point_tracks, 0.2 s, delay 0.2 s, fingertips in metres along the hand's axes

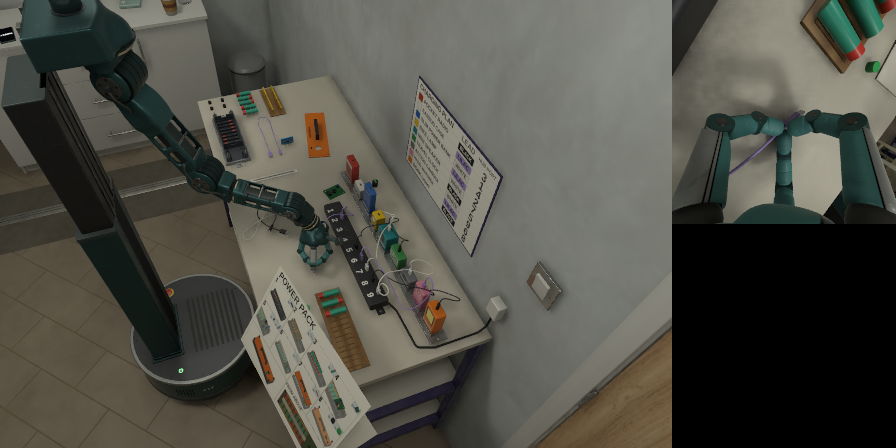R -70 136 1562, -2 89 46, -88 21 -44, 4, tips 0 -10 137, 11 7 133, -8 4 137. Base. Camera 1298, 1 -64 -77
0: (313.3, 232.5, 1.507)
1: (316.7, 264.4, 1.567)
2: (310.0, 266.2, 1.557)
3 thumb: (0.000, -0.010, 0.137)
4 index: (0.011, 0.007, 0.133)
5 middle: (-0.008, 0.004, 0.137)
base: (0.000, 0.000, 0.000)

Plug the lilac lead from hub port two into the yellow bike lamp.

0: (313.1, 229.5, 1.496)
1: (315.9, 261.8, 1.555)
2: (310.3, 263.3, 1.546)
3 thumb: (0.000, -0.004, 0.133)
4 index: (0.009, 0.005, 0.133)
5 middle: (-0.001, 0.000, 0.132)
